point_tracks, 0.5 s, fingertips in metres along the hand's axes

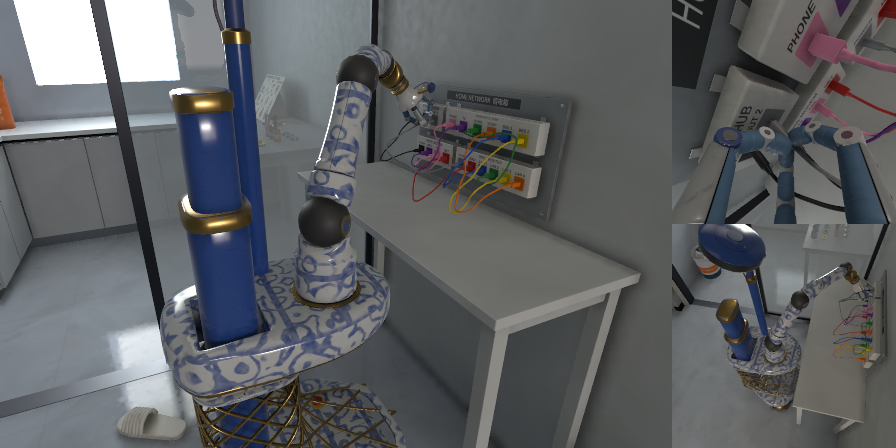R 298 -332 1351, 65 56 51, -66 75 2, 1, tips 0 0 125, 10 8 134, -10 9 134. Base. Camera 443, -1 -92 -39
0: (405.7, 94.5, 1.290)
1: (428.8, 118.5, 1.351)
2: (424.4, 123.4, 1.351)
3 thumb: (0.000, 0.000, 0.125)
4 index: (0.010, 0.008, 0.134)
5 middle: (-0.010, 0.009, 0.134)
base: (0.000, 0.000, 0.000)

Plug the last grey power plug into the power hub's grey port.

0: (406.3, 94.7, 1.291)
1: (430.0, 117.9, 1.351)
2: (424.7, 124.0, 1.352)
3 thumb: (0.000, 0.006, 0.122)
4 index: (-0.014, -0.008, 0.110)
5 middle: (0.015, -0.009, 0.110)
base: (0.001, 0.000, -0.002)
